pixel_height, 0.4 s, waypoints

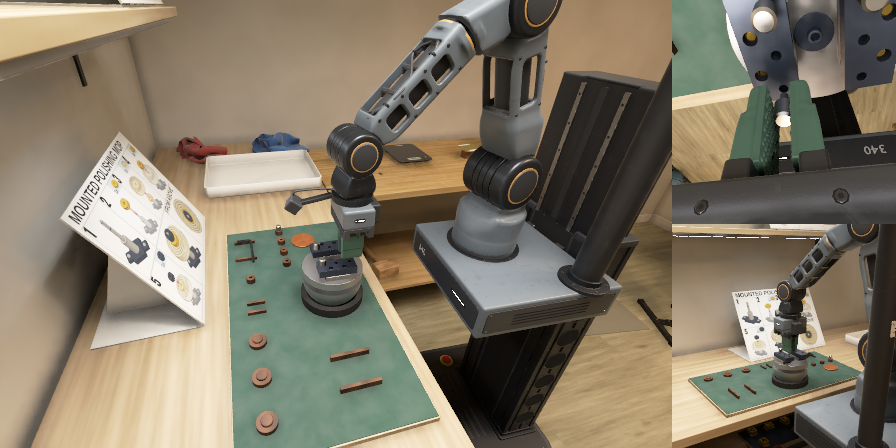R 35 378 531, 1 100 0, -24 0 97, 12. Base. Camera 526, 1 52 85, 100 -2 0

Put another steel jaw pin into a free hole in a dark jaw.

R349249145500500500495 B500500500
